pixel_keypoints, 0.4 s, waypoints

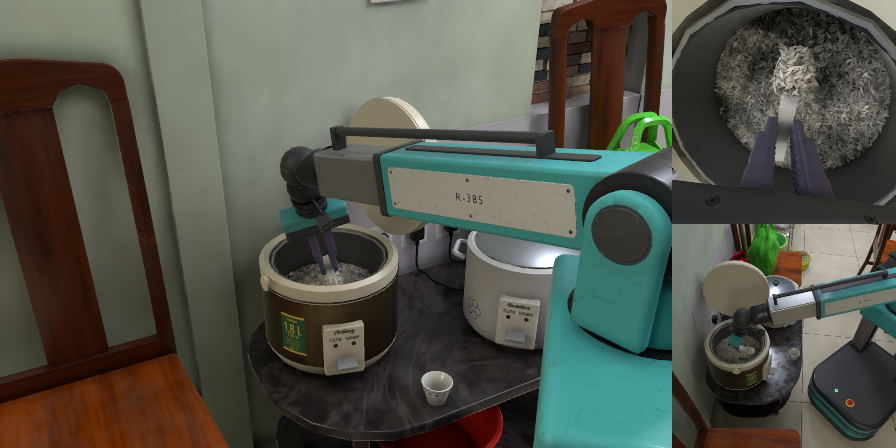R -16 88 1351, 19 72 67, -95 29 -5, 15. Camera 1284, -3 -90 -44

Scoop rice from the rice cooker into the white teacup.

R476495497495552498485556499
